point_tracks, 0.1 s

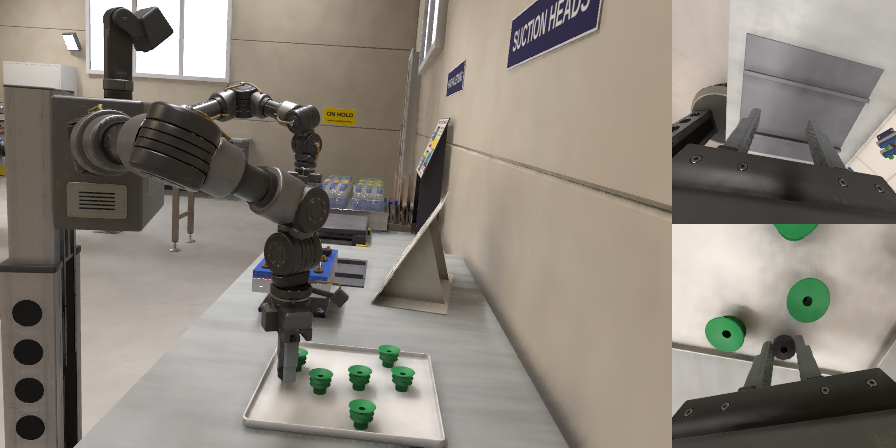R -85 250 984, -7 98 17, 35 19 -92, 28. L -106 -44 1817, -7 98 18, 99 9 -7, 61. Base. Camera 450, 7 -98 -18
0: (289.3, 302.0, 0.963)
1: (281.8, 363.4, 1.006)
2: (289.3, 375.2, 0.962)
10: (303.9, 171.3, 1.796)
11: (314.2, 210.3, 1.814)
12: (288.9, 208.1, 1.820)
base: (0.000, 0.000, 0.000)

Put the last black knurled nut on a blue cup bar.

0: (293.8, 278.9, 0.985)
1: (287.3, 343.1, 1.014)
2: (292.4, 347.2, 0.997)
10: (303.8, 171.4, 1.796)
11: (314.2, 210.3, 1.814)
12: (288.8, 208.2, 1.820)
